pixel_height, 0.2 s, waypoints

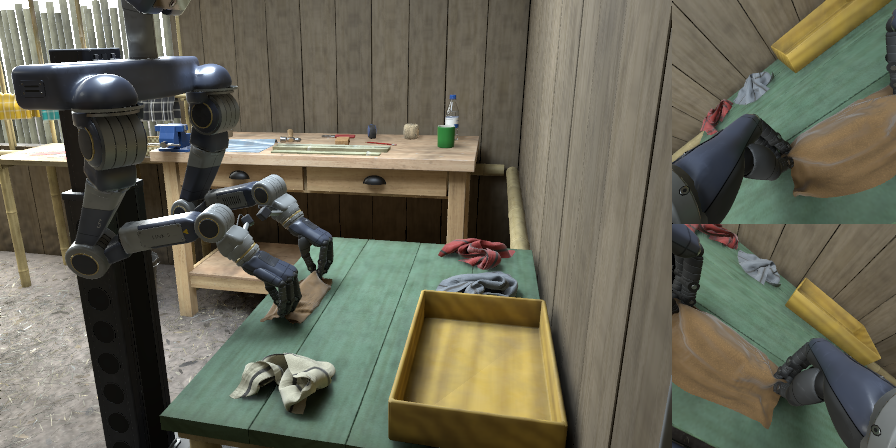R -121 545 1130, 11 99 5, 97 -10 -21, 0, tips 16 39 125, 23 51 126, 4 51 125, -13 47 122, -28 49 109. L -58 546 1315, 6 99 -10, -95 9 30, 0, tips 15 -41 125, 23 -53 126, 2 -48 126, -13 -47 122, -27 -49 110. Base. Camera 580, -1 30 95, 100 2 0

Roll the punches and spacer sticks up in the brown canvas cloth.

R285304038t503531485i497480490m500492496r500500500l500500500 L317271038t504470485i496520491m502509495l500500500 B500500500
